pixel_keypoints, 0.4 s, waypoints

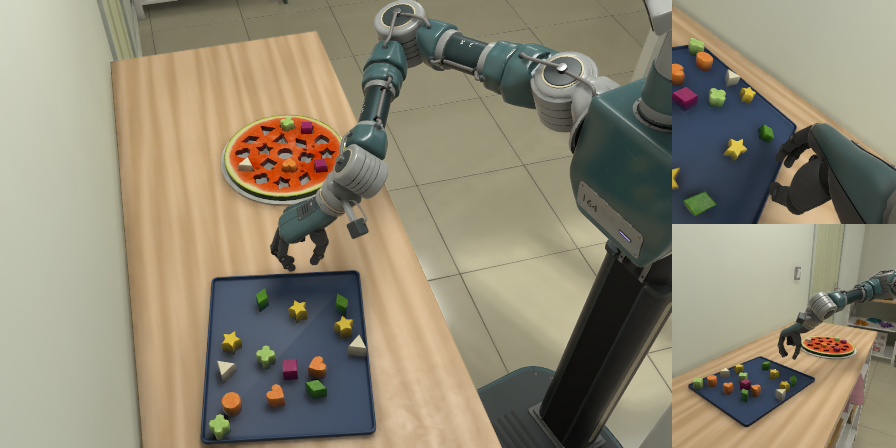R -61 66 1279, 0 67 74, -99 10 -8, 27, tips 15 26 124, 24 68 125, 6 68 125, -10 40 66, -21 39 60. Base. Camera 1067, 0 -67 -74

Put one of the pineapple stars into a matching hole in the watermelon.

R458538469476601471447606471t500500500i500500500m500500500r500500500l500500500
